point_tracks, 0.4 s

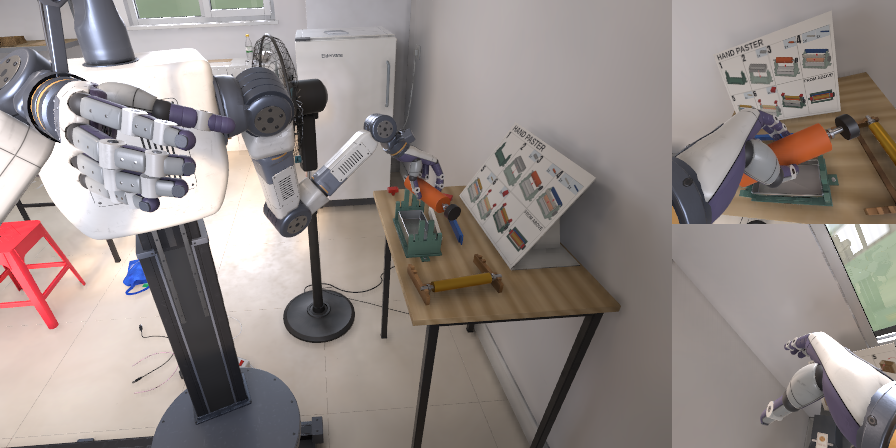R -107 -72 317, 98 17 8, 1 37 -93, 96, tips 15 -12 123, 21 106 124, 4 106 125, -13 107 122, -28 104 102. L 251 -89 1080, 20 94 28, -91 28 -31, 42, tips 15 -18 124, 23 -75 126, 6 -75 125, -10 -43 56, -22 -42 51. Camera 685, -3 -85 -53
0: (47.0, 104.0, 0.308)
1: (221.0, 123.6, 0.371)
2: (175.6, 146.4, 0.263)
3: (0.015, -0.012, 0.123)
4: (0.021, 0.106, 0.124)
5: (0.004, 0.106, 0.125)
6: (-0.013, 0.107, 0.122)
7: (-0.028, 0.104, 0.102)
10: (420.8, 146.9, 1.047)
11: (417.4, 193.4, 1.071)
12: (436.3, 187.6, 1.089)
13: (0.015, -0.018, 0.124)
14: (0.023, -0.075, 0.126)
15: (0.006, -0.075, 0.125)
16: (-0.010, -0.043, 0.056)
17: (-0.022, -0.042, 0.051)

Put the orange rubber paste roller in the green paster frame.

0: (46.3, 104.1, 0.308)
1: (220.5, 123.7, 0.371)
2: (174.8, 146.6, 0.263)
10: (418.3, 145.6, 1.081)
11: (412.6, 189.7, 1.110)
12: (429.0, 187.6, 1.112)
13: (0.018, -0.054, 0.113)
14: (0.022, -0.056, 0.121)
15: (0.005, -0.058, 0.119)
16: (-0.011, -0.043, 0.056)
